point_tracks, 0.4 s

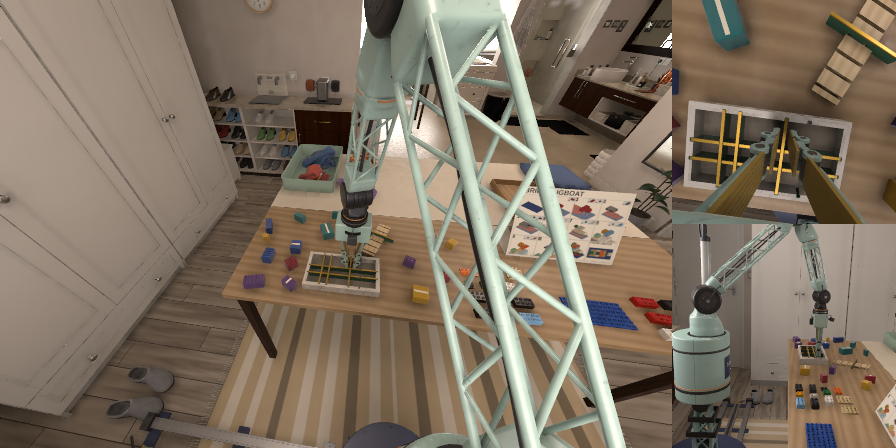R 60 157 923, 0 74 68, 99 9 -9, 18. Base. Camera 783, 0 -74 -67
0: (351.3, 241.6, 0.842)
1: (345.1, 261.3, 0.925)
2: (354.5, 262.4, 0.921)
base: (0.000, 0.000, 0.000)

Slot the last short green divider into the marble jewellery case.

0: (352.9, 236.7, 0.832)
1: (346.4, 257.3, 0.915)
2: (355.9, 258.0, 0.912)
